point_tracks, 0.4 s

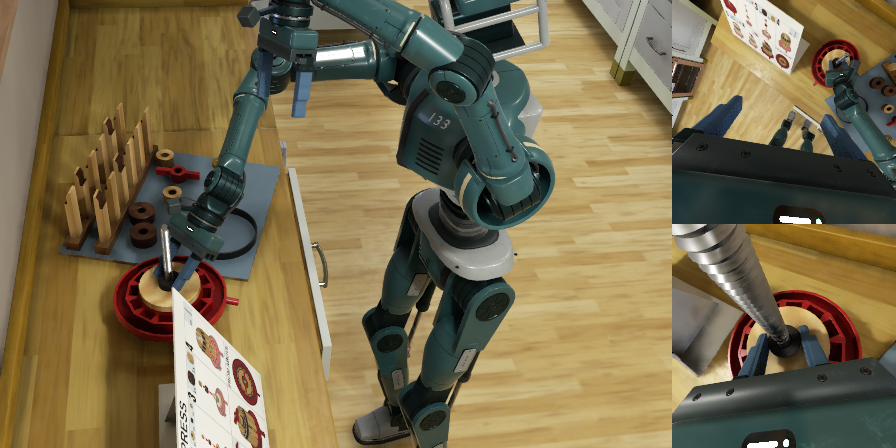R -325 105 1644, -52 85 5, -75 -49 45, 43. L -89 -201 1358, -14 92 37, -52 -39 76, 110. Base. Camera 2239, 7 -74 -67
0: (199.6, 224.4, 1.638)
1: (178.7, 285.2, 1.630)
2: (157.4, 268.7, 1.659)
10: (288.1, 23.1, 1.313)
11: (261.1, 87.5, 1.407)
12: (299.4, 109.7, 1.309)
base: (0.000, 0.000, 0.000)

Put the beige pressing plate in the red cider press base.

0: (200.2, 227.9, 1.644)
1: (177.7, 287.2, 1.638)
2: (159.8, 273.3, 1.662)
10: (288.2, 23.2, 1.313)
11: (261.2, 87.6, 1.407)
12: (299.6, 109.8, 1.308)
